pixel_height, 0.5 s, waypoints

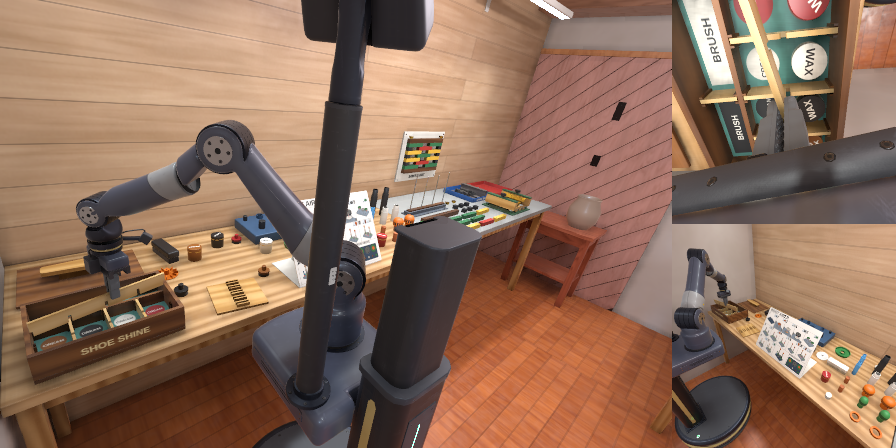R -490 558 716, 0 100 0, 81 0 -59, 5. Base. Camera 688, 5 39 92, 99 -12 0

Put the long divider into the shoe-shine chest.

R115302097500502501495 B500500500
